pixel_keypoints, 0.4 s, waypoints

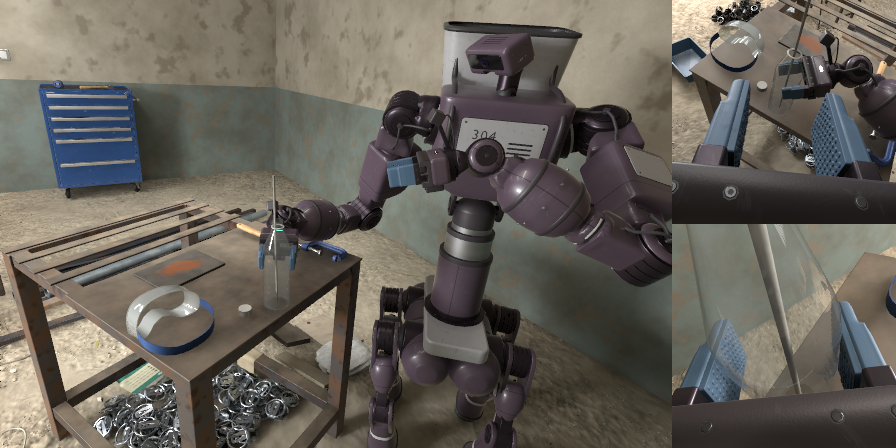R -142 89 951, 4 57 -82, -100 -5 -8, 63. L 118 -102 802, -97 15 19, 13 -37 92, 47. Camera 577, 7 -92 -38

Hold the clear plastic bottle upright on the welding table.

R444510500464555502417552499 L617408500
